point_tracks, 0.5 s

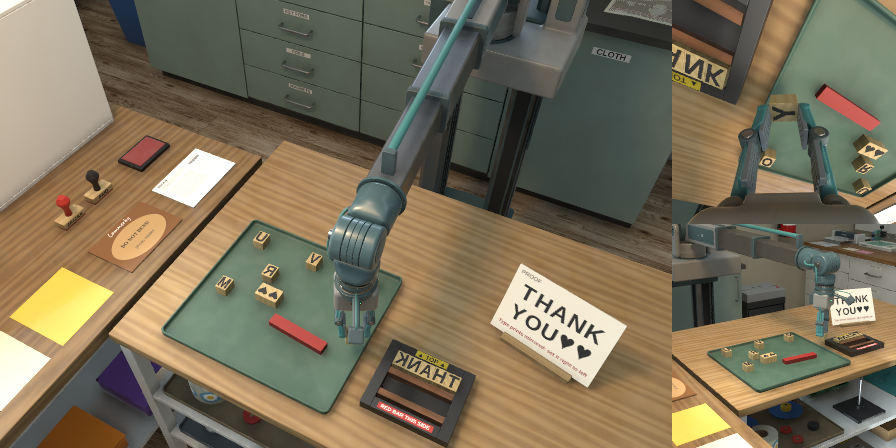R 32 182 1079, 0 68 74, -100 1 -1, 29. Camera 997, 0 -68 -73
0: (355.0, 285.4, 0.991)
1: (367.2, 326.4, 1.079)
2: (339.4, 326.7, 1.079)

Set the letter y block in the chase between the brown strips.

0: (429.0, 336.0, 0.936)
1: (427.8, 366.4, 1.035)
2: (414.1, 383.8, 1.013)
